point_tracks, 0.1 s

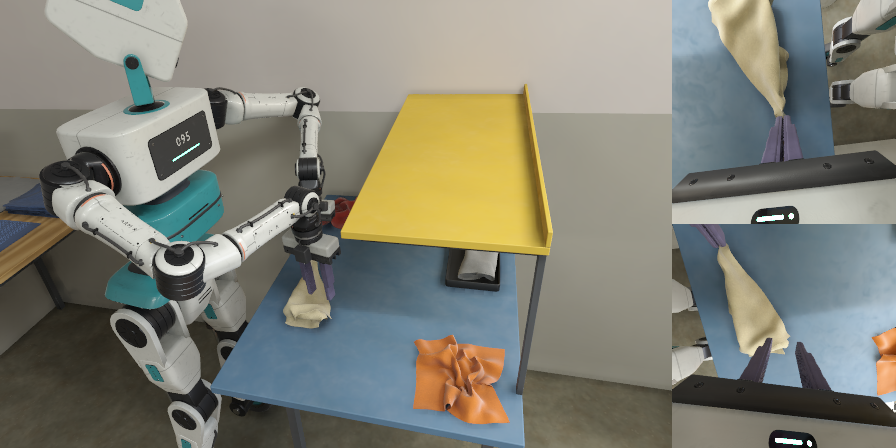R -37 164 1174, 15 82 56, 84 19 -50, 44. L -65 91 1394, 4 93 37, -96 -7 27, 2. Base. Camera 841, -9 -85 -52
0: (311.5, 251.3, 1.107)
1: (309.4, 286.4, 1.190)
2: (330.9, 293.2, 1.158)
10: (310.3, 215.6, 1.350)
11: (309.2, 253.8, 1.397)
12: (316.3, 254.5, 1.391)
base: (0.000, 0.000, 0.000)

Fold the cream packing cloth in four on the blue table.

0: (313.1, 251.1, 1.117)
1: (308.7, 287.5, 1.195)
2: (331.6, 292.8, 1.168)
10: (310.3, 215.6, 1.350)
11: (308.7, 253.8, 1.397)
12: (316.8, 254.5, 1.391)
